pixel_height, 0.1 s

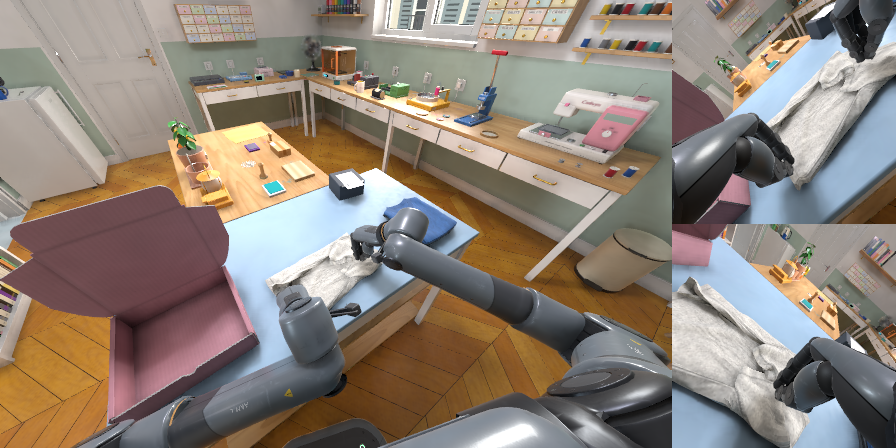R 74 531 428, -3 100 2, -64 -3 77, 0, tips 16 42 123, 24 52 125, 6 51 124, -13 52 121. L -83 534 248, -3 100 2, 47 3 -88, 0, tips 16 -42 123, 24 -53 125, 6 -50 124, -13 -52 121. Base. Head -14 43. Camera 580, 0 68 73, 100 0 0

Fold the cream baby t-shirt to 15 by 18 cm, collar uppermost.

R360255049t500499500i500502500m500502500r500503500 Lt500501499i500498500m500497500r500497500 B500500500 E501500
